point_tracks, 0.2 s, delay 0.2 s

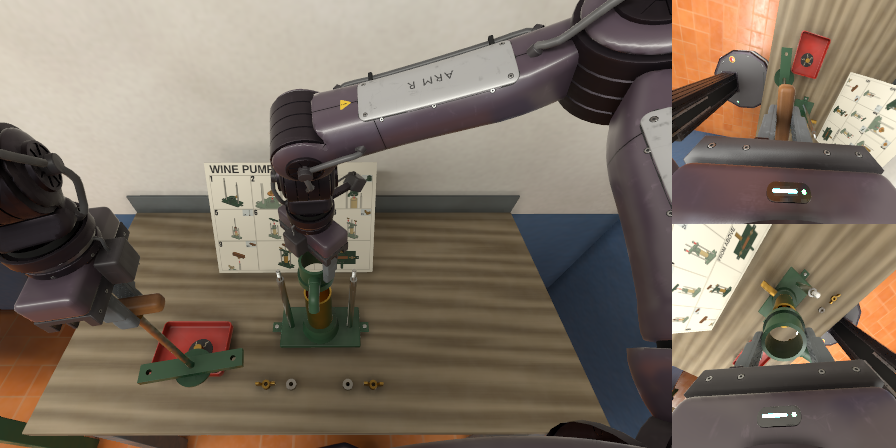R -36 69 577, 0 64 77, 71 54 -45, 59. L -248 102 389, 0 64 77, -17 -76 63, 19. Base. Head -10 50. Camera 776, 0 -64 -77
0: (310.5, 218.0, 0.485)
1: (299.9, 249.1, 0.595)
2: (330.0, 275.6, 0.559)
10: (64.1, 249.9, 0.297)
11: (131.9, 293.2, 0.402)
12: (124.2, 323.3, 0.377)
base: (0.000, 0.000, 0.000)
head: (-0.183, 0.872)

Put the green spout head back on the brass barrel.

0: (312.2, 232.8, 0.512)
1: (303.4, 261.5, 0.620)
2: (328.6, 284.2, 0.589)
10: (62.2, 249.0, 0.295)
11: (129.1, 299.8, 0.393)
12: (125.1, 315.2, 0.381)
